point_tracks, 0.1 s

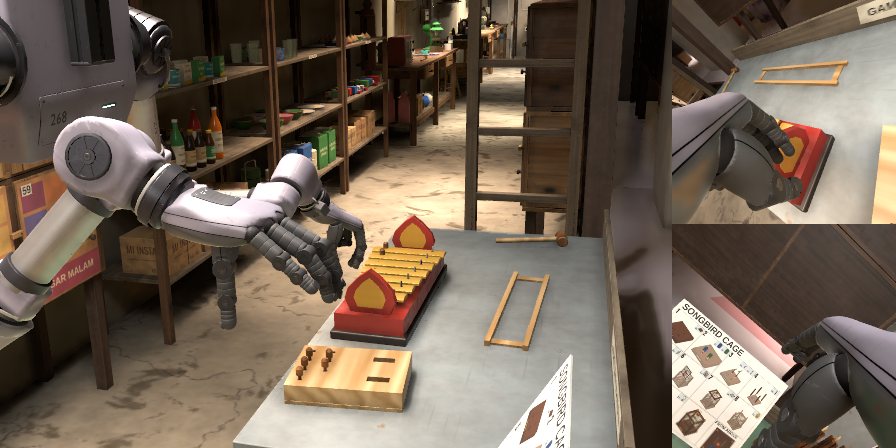R -56 76 764, 37 91 16, 91 -32 -26, 96, tips 15 -12 123, 26 105 124, 5 106 125, -16 106 122, -40 102 103. L 20 80 1577, 3 96 29, -83 19 -53, 24, tips 15 -28 125, 22 -66 126, 5 -67 126, -11 -40 66, -27 -38 59. Base. Camera 728, -3 -96 -29
0: (231.2, 187.9, 0.744)
1: (227.4, 316.7, 0.779)
2: (332.0, 282.1, 0.749)
3: (0.015, -0.012, 0.123)
4: (0.026, 0.105, 0.124)
5: (0.005, 0.106, 0.125)
6: (-0.016, 0.106, 0.122)
7: (-0.040, 0.102, 0.103)
10: (343.3, 205.8, 1.542)
11: (336.1, 264.7, 1.565)
12: (353.7, 260.1, 1.589)
13: (0.015, -0.028, 0.125)
14: (0.022, -0.066, 0.126)
15: (0.005, -0.067, 0.126)
16: (-0.011, -0.040, 0.066)
17: (-0.027, -0.038, 0.059)
base: (0.000, 0.000, 0.000)

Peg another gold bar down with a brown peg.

0: (231.1, 188.1, 0.744)
1: (227.4, 317.0, 0.779)
2: (332.0, 282.4, 0.749)
10: (335.5, 221.0, 1.500)
11: (327.2, 280.9, 1.526)
12: (347.0, 277.0, 1.543)
14: (0.023, -0.066, 0.126)
